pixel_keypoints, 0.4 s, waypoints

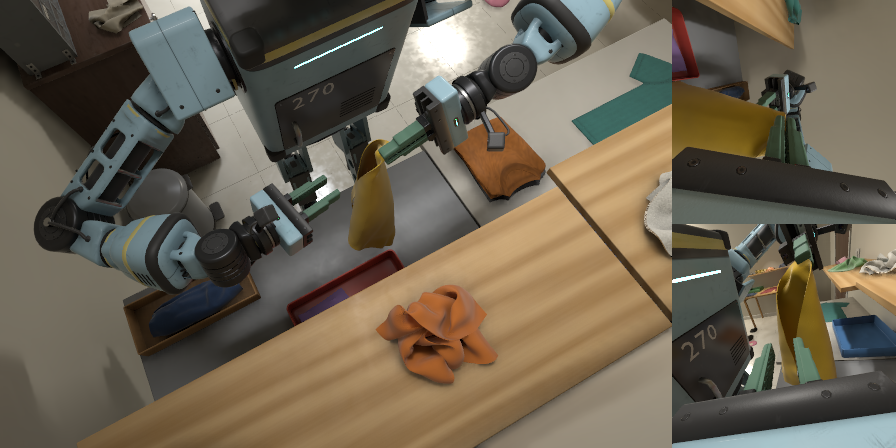R -16 -60 719, 77 -54 34, 64 70 -32, 26. L 82 -110 643, -82 56 11, -40 -43 -81, 2. Base. Camera 1045, -6 -37 -93

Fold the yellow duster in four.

R433504500 L617326500549386497554400503 B500500500
